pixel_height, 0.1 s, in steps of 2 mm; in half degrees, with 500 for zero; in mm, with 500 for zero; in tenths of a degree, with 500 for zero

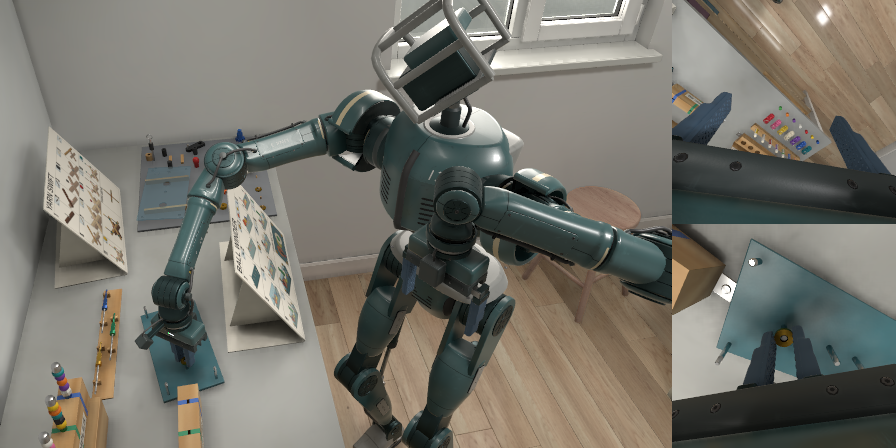R -320 1103 882, -1 100 1, -90 -1 44, 20. L 169 685 654, 0 100 0, 71 0 -71, 110. Base. Camera 1932, 1 63 78, 100 -2 0

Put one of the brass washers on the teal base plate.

R184358412500500500480 B500500500
